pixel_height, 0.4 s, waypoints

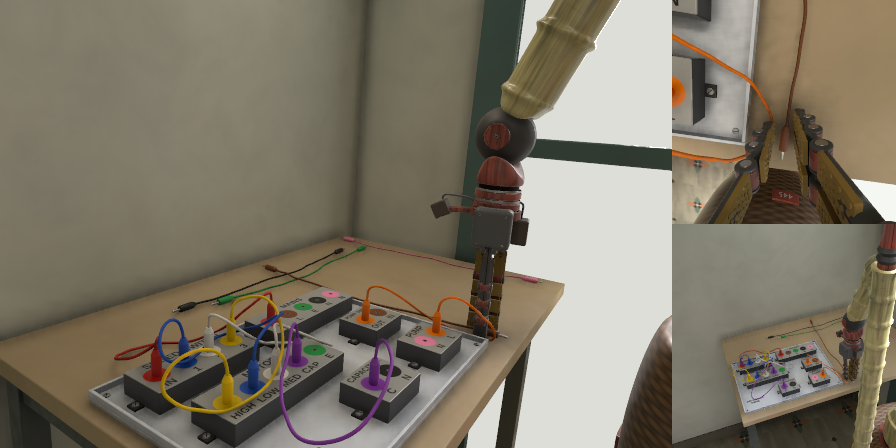R 240 294 693, 0 100 -1, 39 1 92, 21. Camera 316, 1 22 98, 100 -6 0

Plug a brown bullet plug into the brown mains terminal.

R480323017501500500479
